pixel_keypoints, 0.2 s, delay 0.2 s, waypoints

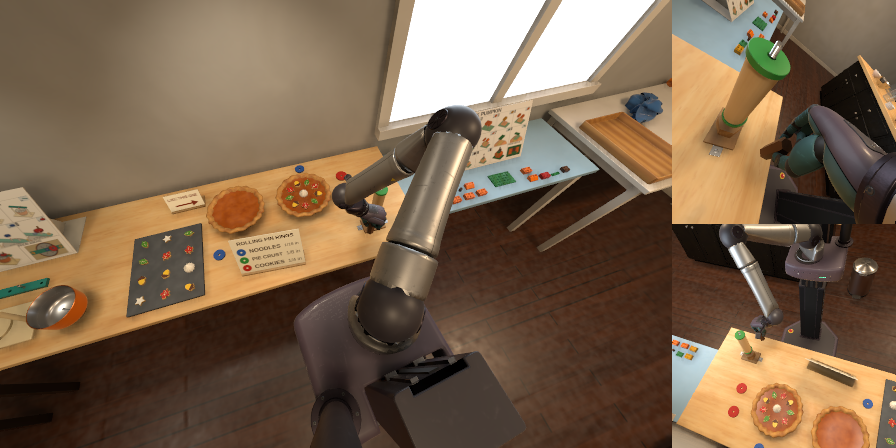R 136 -1 950, 0 51 86, 99 -9 5, 10, tips 15 29 124, 15 63 125, 7 45 63, -10 41 57, -22 41 51. Base. Camera 983, 0 -51 -86

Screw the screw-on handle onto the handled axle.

R545454434538485440543482443t501516495i502485495m500500500r500502499l500501499 B500500500
